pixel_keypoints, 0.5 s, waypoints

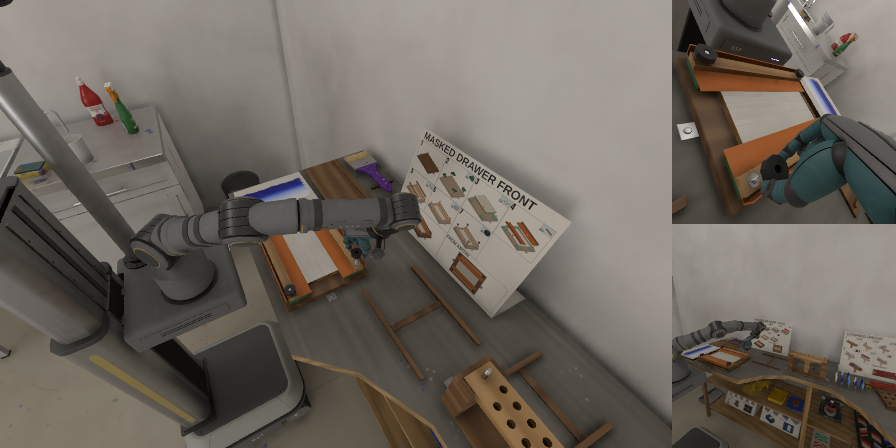R 54 73 784, 5 71 71, -79 -40 46, 13, tips 12 21 104, 13 57 105, 5 38 52. Base. Camera 703, -5 -71 -71

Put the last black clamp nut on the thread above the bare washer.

R519493508523545511516539503t501510498i501490497m500500500 B500500500
